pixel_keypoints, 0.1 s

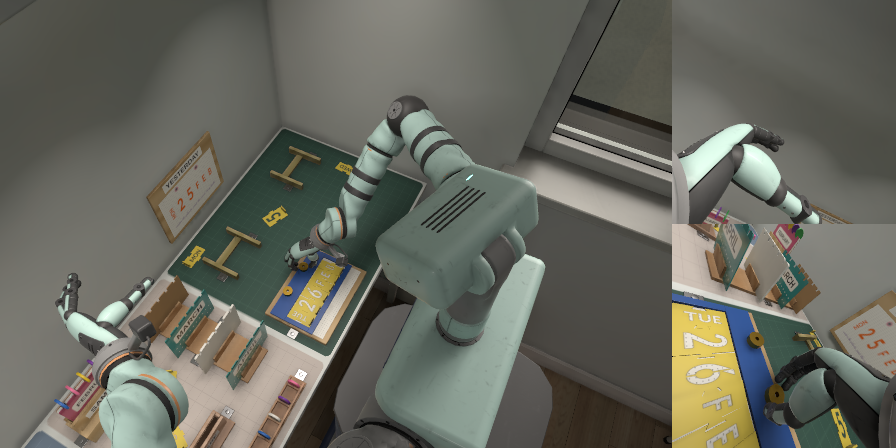R -86 109 1323, 0 55 84, -100 4 -3, 26, tips 13 20 104, 20 59 105, 5 59 105. L -304 79 679, 1 -64 77, 100 2 0, 81, tips 13 10 103, 18 -89 104, 3 -89 105. Base. Camera 1196, 0 -55 -83

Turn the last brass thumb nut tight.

R464525501475558503458564499t500500500i500500500m500500500 L238699500 B500500500
